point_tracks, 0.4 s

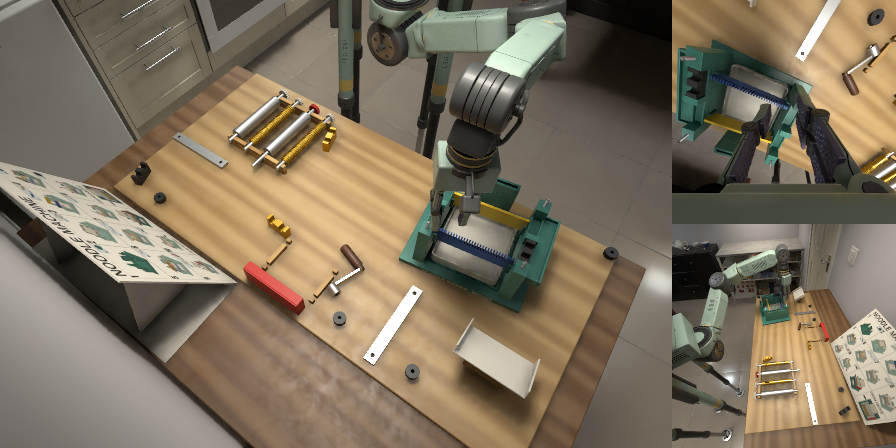R 189 -15 735, 4 55 83, -100 -6 8, 33. Base. Camera 795, -3 -55 -83
0: (464.0, 166.2, 0.635)
1: (465.2, 214.9, 0.733)
2: (433.0, 213.2, 0.737)
base: (0.000, 0.000, 0.000)

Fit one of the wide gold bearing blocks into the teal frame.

0: (385.9, 158.6, 0.666)
1: (395.8, 202.3, 0.769)
2: (366.7, 208.6, 0.763)
